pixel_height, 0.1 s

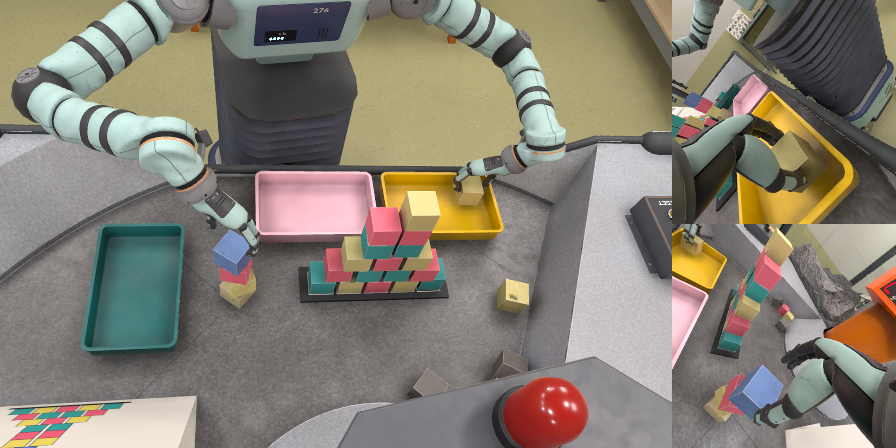R -73 798 467, 0 100 0, 87 0 -49, 68, tips 12 -1 104, 18 79 105, 3 80 106. L 445 973 747, 0 100 0, 100 0 3, 44, tips 13 -13 105, 17 -69 105, 3 -70 105. Base. Camera 1031, 11 84 53, 99 -13 0

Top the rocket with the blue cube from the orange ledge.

R232235233500500500499t500500500i500500500m500500500 L468177090500490500485t501480496i500514499m501507499 B500500500
